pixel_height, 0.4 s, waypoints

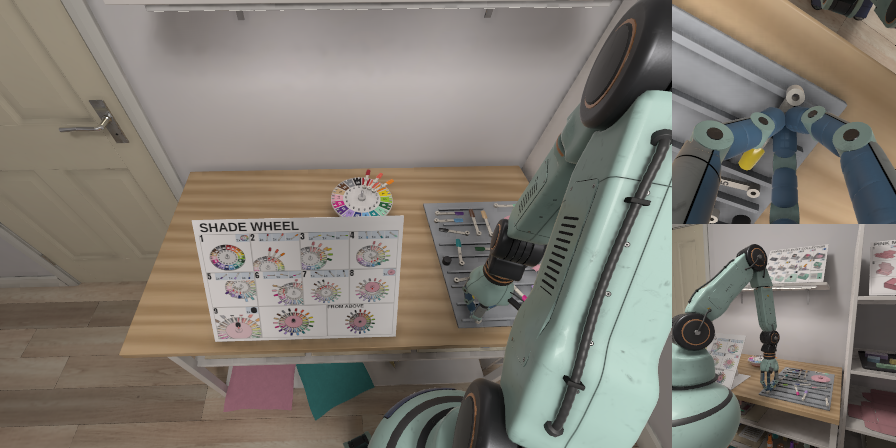R 334 707 306, 3 100 -7, -100 3 -3, 0, tips 0 -8 147, 7 5 148, -7 5 148. Base. Camera 741, 0 78 63, 100 0 0

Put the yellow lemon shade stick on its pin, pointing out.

R475309032500500500538t500528480i466480468m534480468 B500500500
